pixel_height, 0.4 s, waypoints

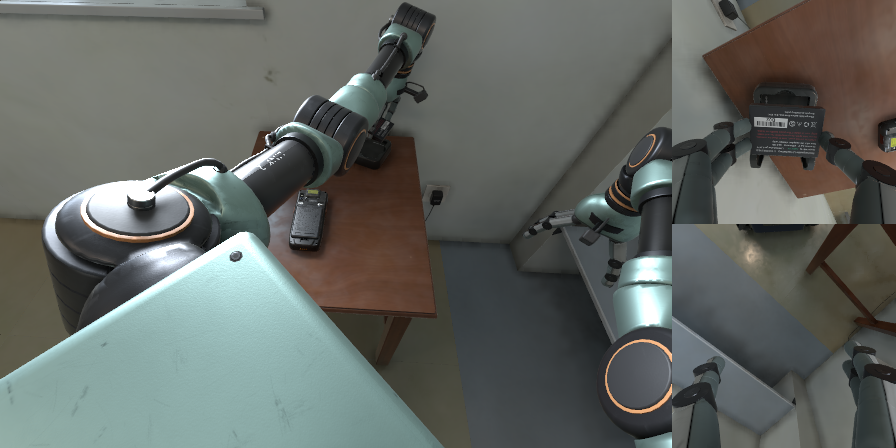R 442 520 319, 0 100 0, -66 0 75, 126, tips 0 -75 146, 12 74 147, -12 74 147. L 105 494 689, -17 98 10, -48 0 -88, 71, tips 0 46 145, 12 -42 146, -12 -42 146. Camera 601, 0 80 60, 100 0 0

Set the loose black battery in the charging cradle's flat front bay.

R568252081500500500500 L373133071506502495485t500479497i500518498m500518498
